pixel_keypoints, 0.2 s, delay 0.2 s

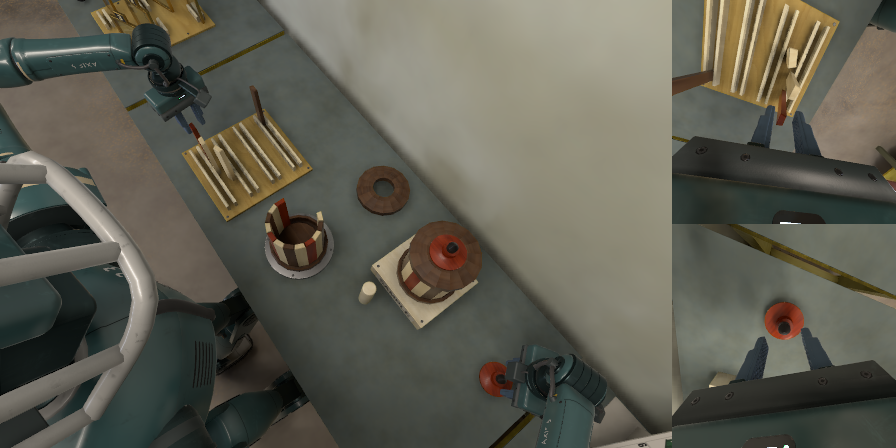R 352 313 741, -2 37 93, -36 86 -36, 47. L -326 -231 839, -1 38 93, -72 64 -27, 26. Base. Camera 871, 2 -38 -93

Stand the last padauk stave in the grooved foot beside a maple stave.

R704731500 L331285513343349513361335511
